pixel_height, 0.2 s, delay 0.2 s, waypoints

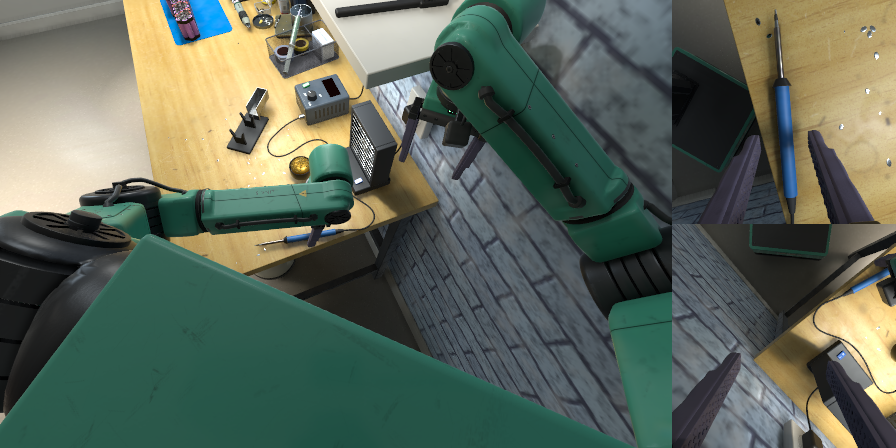R 156 409 304, 0 100 0, -92 0 39, 80. L -60 629 277, -22 97 -5, -20 1 98, 44. Camera 668, 0 90 43, 100 0 0

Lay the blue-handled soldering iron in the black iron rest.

R430162259500500500500 L308235017501500500500
